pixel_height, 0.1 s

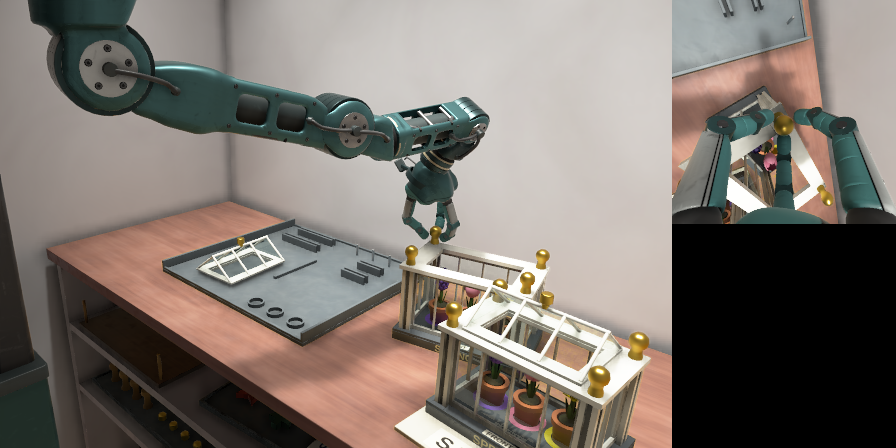R 211 386 1050, 20 94 29, 98 -22 2, 28, tips 0 -23 153, 19 11 153, -19 11 152. Base. Camera 573, 1 34 94, 100 -2 0

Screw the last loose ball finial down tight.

R435229186500504500490t500505500i495497499m504498500 B500500500
